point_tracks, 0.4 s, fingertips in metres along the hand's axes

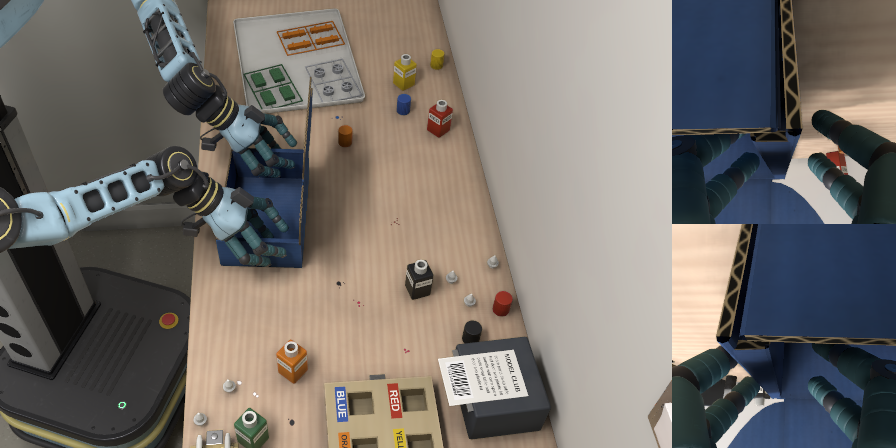R -106 32 1316, 68 51 53, 3 -74 67, 39, tips 18 -27 131, 19 28 132, -19 27 131, -19 -27 131. L -99 -125 1452, 68 47 57, 3 -79 62, 38, tips 19 27 131, 19 -27 131, -19 -27 131, -19 27 131. Base. Camera 1903, 0 -64 -77
0: (217.3, 204.7, 1.252)
1: (270.1, 255.5, 1.296)
2: (272.9, 228.9, 1.336)
3 thumb: (0.018, -0.027, 0.131)
4 index: (0.019, 0.028, 0.132)
5 middle: (-0.019, 0.027, 0.131)
6 ring: (-0.019, -0.027, 0.131)
10: (233.0, 120.4, 1.384)
11: (282.7, 144.1, 1.470)
12: (280.5, 167.3, 1.434)
13 thumb: (0.019, 0.027, 0.131)
14 index: (0.019, -0.027, 0.131)
15 middle: (-0.019, -0.027, 0.131)
16 ring: (-0.019, 0.027, 0.131)
base: (0.000, 0.000, 0.000)

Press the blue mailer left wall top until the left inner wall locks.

0: (225.3, 195.5, 1.229)
1: (259.6, 254.0, 1.293)
2: (262.6, 226.9, 1.330)
4 index: (0.019, 0.028, 0.131)
6 ring: (-0.019, -0.028, 0.131)
10: (240.8, 107.6, 1.363)
11: (273.9, 141.7, 1.466)
12: (271.3, 164.3, 1.428)
14 index: (0.019, -0.026, 0.130)
